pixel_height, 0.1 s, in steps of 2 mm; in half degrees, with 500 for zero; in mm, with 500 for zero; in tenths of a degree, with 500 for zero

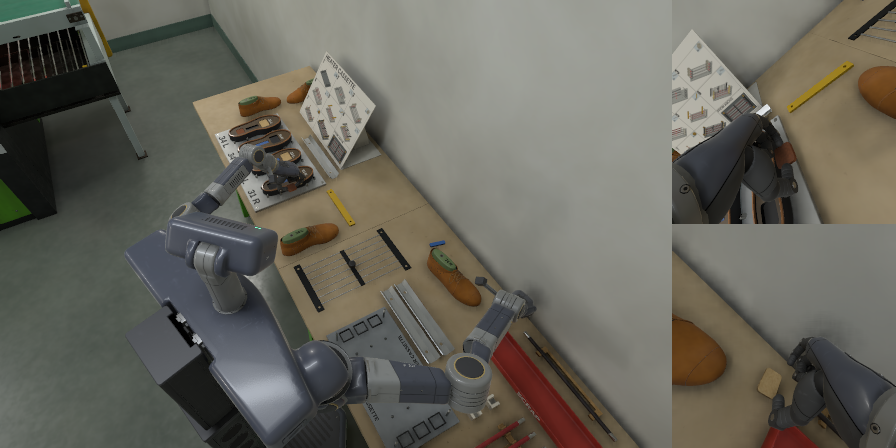R 495 1237 608, 0 100 0, 78 0 62, 32, tips 16 15 108, 16 79 109, 6 44 74, -10 40 66, -22 39 60. L -195 1209 1112, -1 100 0, -89 -1 -45, 16, tips 17 -24 107, 17 -67 108, 6 -43 68, -10 -41 61, -22 -40 55. Base. Camera 2129, -2 79 61, 100 2 0

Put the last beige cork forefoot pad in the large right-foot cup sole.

R507312446500500500501t500500500i500500500m500500500r500500500l501501499 L278183456500499501498t500499499i500502499m500500501r500500501l500500500 B500500500
